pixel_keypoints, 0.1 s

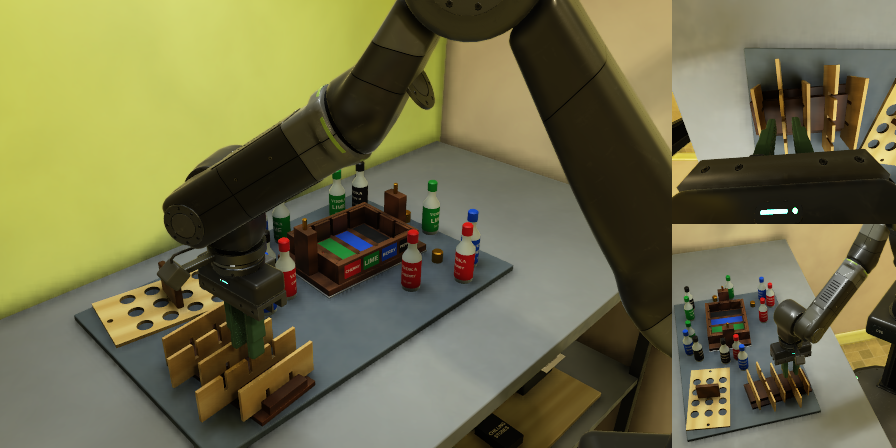R -113 152 826, 2 88 48, -75 -31 59, 22. Base. Camera 621, -2 -88 -48

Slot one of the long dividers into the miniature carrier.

R403561501 B500500500
